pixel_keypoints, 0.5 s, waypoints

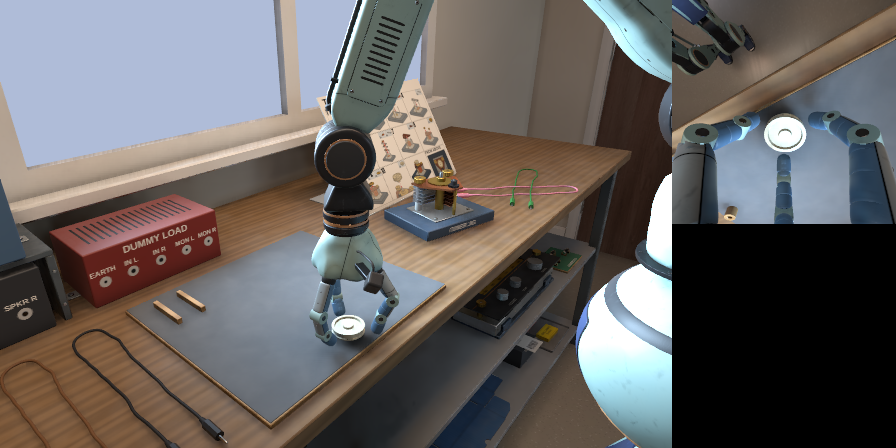R 18 141 670, 3 91 40, -98 -4 18, 63, tips 0 -39 147, 34 20 146, -34 19 146. Base. Camera 1234, -3 -91 -40

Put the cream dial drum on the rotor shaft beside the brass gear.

R510534499534647502489641498t500509500i493495500m507496500 B500500500
